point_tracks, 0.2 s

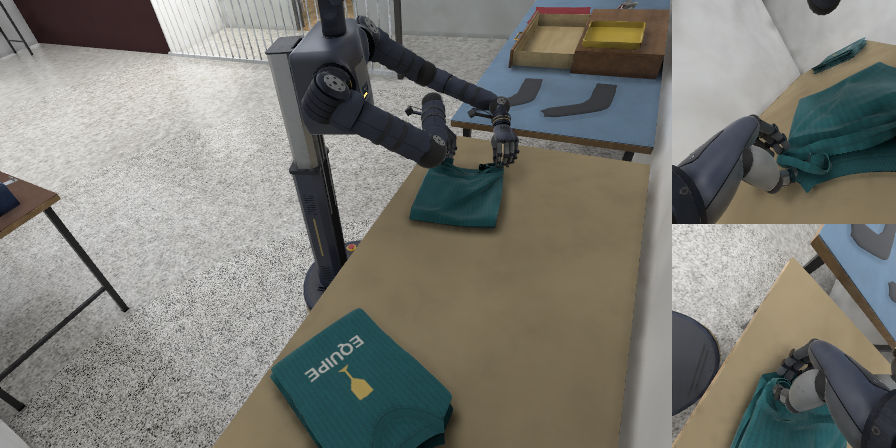R 379 -240 1562, -3 97 25, 66 -17 73, 14, tips 15 35 123, 21 64 125, 4 63 125, -13 60 122, -28 62 110. L 568 -213 1479, -3 97 24, 7 -24 97, 28, tips 15 -25 124, 21 -68 125, 4 -68 125, -13 -69 122, -27 -71 109. Base. Camera 942, -15 -74 -66
0: (440.0, 124.9, 1.532)
1: (434.9, 158.4, 1.549)
2: (439.3, 157.9, 1.574)
3: (0.015, 0.035, 0.123)
4: (0.021, 0.064, 0.125)
5: (0.004, 0.063, 0.125)
6: (-0.013, 0.060, 0.122)
7: (-0.028, 0.062, 0.110)
10: (500.9, 127.2, 1.450)
11: (494.6, 161.6, 1.503)
12: (498.8, 163.0, 1.456)
13: (0.015, -0.025, 0.124)
14: (0.021, -0.068, 0.125)
15: (0.004, -0.068, 0.125)
16: (-0.013, -0.069, 0.122)
17: (-0.027, -0.071, 0.109)
base: (0.000, 0.000, 0.000)

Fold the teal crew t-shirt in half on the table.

0: (440.3, 123.7, 1.529)
1: (435.4, 157.3, 1.558)
2: (439.9, 155.9, 1.583)
3: (0.015, 0.033, 0.124)
4: (0.021, 0.065, 0.125)
6: (-0.013, 0.059, 0.122)
10: (501.1, 126.0, 1.447)
11: (495.0, 159.3, 1.510)
12: (498.9, 162.0, 1.465)
13: (0.015, -0.026, 0.124)
17: (-0.028, -0.070, 0.109)
